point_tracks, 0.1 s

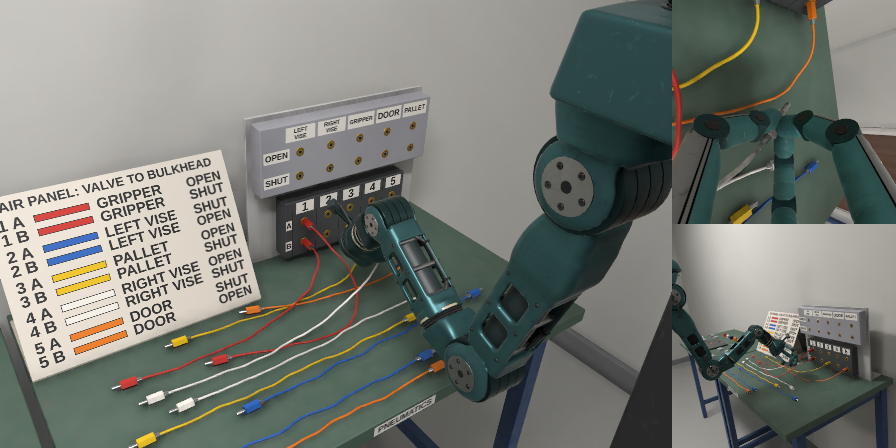R 94 46 1206, 32 15 94, 92 -28 -27, 0, tips 0 -11 150, 0 0 146, -12 7 150. Base. Camera 739, 5 -86 -50
0: (366.1, 238.6, 1.094)
1: (377.7, 247.3, 1.209)
2: (387.2, 244.6, 1.203)
3: (0.000, -0.011, 0.150)
4: (0.000, 0.000, 0.146)
5: (-0.012, 0.007, 0.150)
base: (0.000, 0.000, 0.000)

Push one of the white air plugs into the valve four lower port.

0: (383.2, 225.8, 1.111)
1: (379.5, 234.5, 1.230)
2: (389.7, 229.9, 1.229)
3: (0.000, 0.006, 0.141)
4: (-0.012, -0.007, 0.137)
5: (0.008, -0.004, 0.137)
